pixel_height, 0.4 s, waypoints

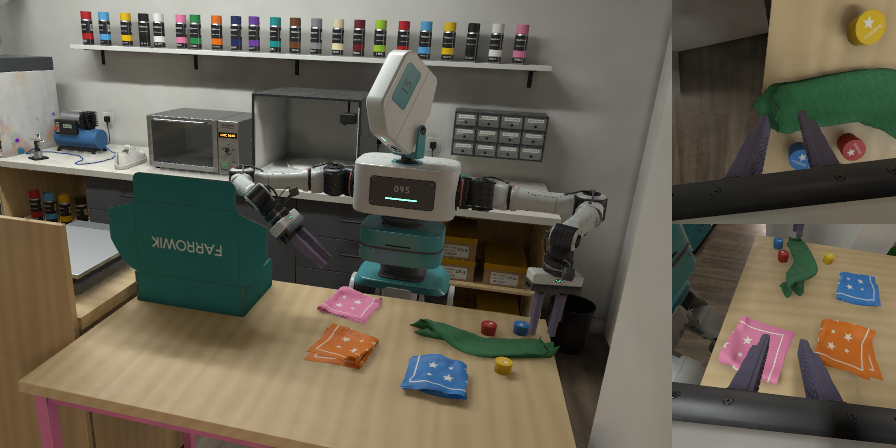R -13 583 1425, 74 65 -19, -26 1 -97, 41. L 566 691 1259, -6 100 -1, -100 -6 -4, 41. Base. Camera 747, 1 32 95, 100 -4 0

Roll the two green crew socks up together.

R323259164 L544339028500499498500 B500500500
